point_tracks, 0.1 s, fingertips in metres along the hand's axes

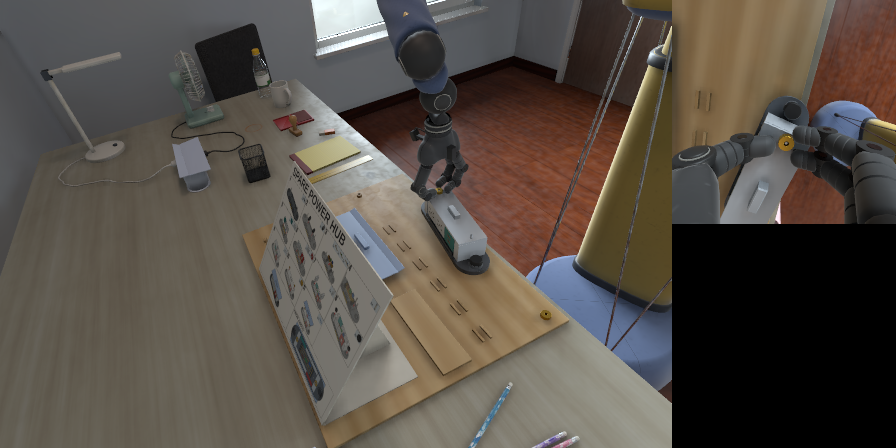R 263 -82 1004, 18 72 67, 82 -49 31, 18, tips 0 -21 158, 15 19 160, -15 19 160. Camera 707, -13 -75 -65
0: (437.3, 151.3, 0.924)
1: (432.0, 194.3, 0.998)
2: (442.8, 187.5, 1.010)
3 thumb: (0.000, -0.021, 0.158)
4 index: (0.015, 0.019, 0.160)
5 middle: (-0.015, 0.019, 0.160)

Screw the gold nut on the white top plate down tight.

0: (438.9, 151.7, 0.921)
1: (435.5, 195.4, 0.992)
2: (440.5, 186.6, 1.014)
3 thumb: (0.000, -0.021, 0.159)
